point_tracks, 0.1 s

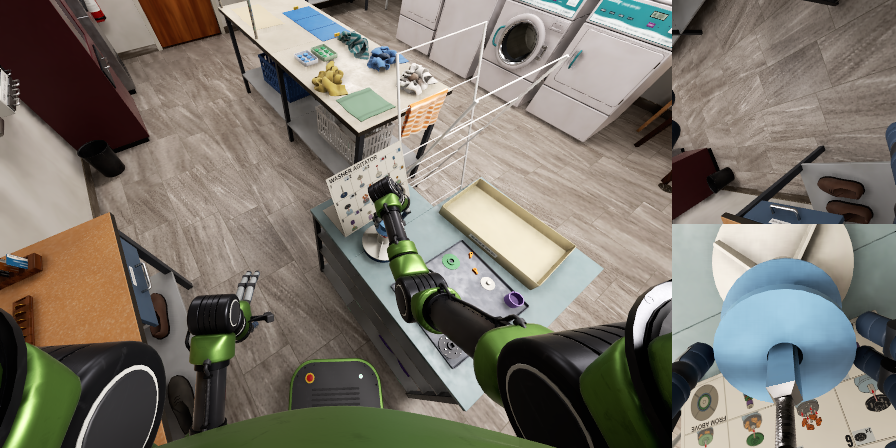R 210 -15 1000, -3 45 89, -97 21 -13, 88, tips 0 -53 145, 12 52 147, -12 51 146. L -233 215 720, -1 -12 99, 1 99 12, 126, tips 0 75 145, 12 -74 147, -12 -74 147. Base. Camera 1050, 0 -54 -84
0: (395.9, 203.2, 0.893)
1: (401.5, 216.4, 1.008)
2: (375.6, 222.2, 0.993)
3: (0.000, -0.053, 0.145)
4: (0.012, 0.052, 0.147)
5: (-0.012, 0.051, 0.146)
10: (236.5, 320.8, 0.601)
11: (253.6, 323.9, 0.729)
12: (250.9, 274.3, 0.711)
13: (0.000, 0.075, 0.145)
14: (0.012, -0.074, 0.147)
15: (-0.012, -0.074, 0.147)
base: (0.000, 0.000, 0.000)

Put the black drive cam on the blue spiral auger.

0: (396.2, 202.5, 0.889)
1: (401.8, 215.8, 1.003)
2: (375.8, 221.5, 0.988)
4: (0.012, 0.053, 0.147)
5: (-0.012, 0.052, 0.146)
